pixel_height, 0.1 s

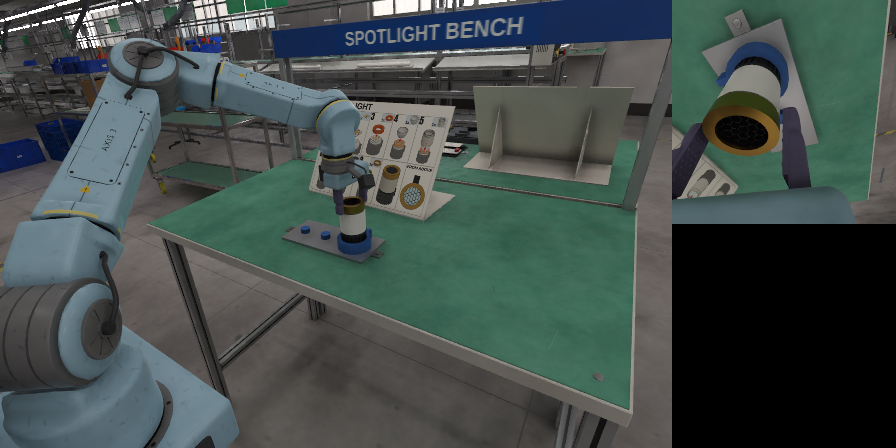R -16 337 728, 0 100 0, -67 0 -74, 70. Base. Camera 457, -4 46 89, 100 8 0

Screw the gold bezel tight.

R346208120500453500500 B500500500
